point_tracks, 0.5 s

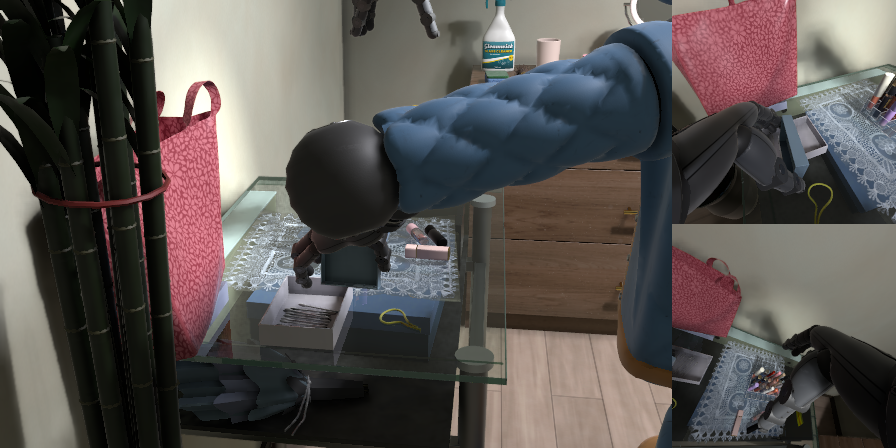R 87 -288 1198, 3 93 36, -87 -15 46, 96, tips 17 -13 122, 29 106 124, 6 107 125, -18 107 121. L 19 52 1108, 16 63 76, 98 0 -21, 82, tips 16 -1 124, 28 -94 125, 6 -105 124, -18 -103 119. Camera 550, -3 -93 -36
0: (393.6, -59.1, 1.155)
1: (430.5, 28.7, 1.171)
2: (358.9, 25.6, 1.225)
3: (0.017, -0.013, 0.122)
4: (0.029, 0.106, 0.124)
5: (0.006, 0.107, 0.125)
6: (-0.018, 0.107, 0.121)
10: (335.1, 204.2, 1.017)
11: (386.3, 261.6, 1.098)
12: (312.8, 260.7, 1.119)
13: (0.016, -0.001, 0.124)
14: (0.028, -0.094, 0.125)
15: (0.006, -0.105, 0.124)
16: (-0.018, -0.103, 0.119)

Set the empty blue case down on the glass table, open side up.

0: (393.8, -59.1, 1.155)
1: (430.5, 28.7, 1.172)
2: (358.9, 25.6, 1.225)
10: (387.7, 192.1, 1.026)
11: (422.7, 273.2, 1.078)
12: (358.0, 270.9, 1.092)
13: (0.017, -0.011, 0.124)
14: (0.027, -0.085, 0.126)
16: (-0.017, -0.102, 0.119)
